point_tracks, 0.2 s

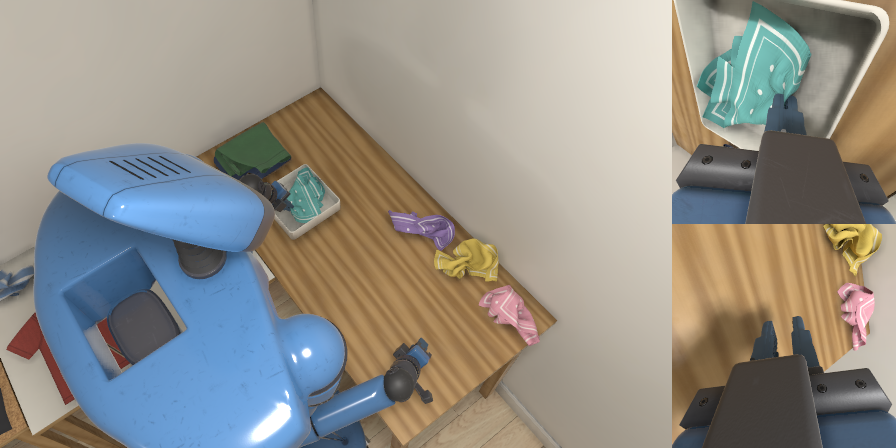R 224 332 1529, 35 -20 92, 64 -66 -39, 21. L -156 -60 1845, 41 22 89, -69 71 14, 2. Base. Camera 2378, -5 -52 -85
0: (407.5, 365.0, 1.419)
1: (412.6, 350.4, 1.537)
2: (423.2, 341.7, 1.521)
10: (268.1, 195.0, 1.738)
11: (284.6, 207.1, 1.846)
12: (289.3, 202.2, 1.843)
base: (0.000, 0.000, 0.000)

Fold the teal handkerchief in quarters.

0: (407.5, 365.0, 1.419)
1: (411.8, 351.0, 1.538)
2: (423.9, 341.1, 1.520)
10: (268.9, 190.0, 1.721)
11: (286.6, 201.4, 1.828)
12: (291.7, 195.7, 1.824)
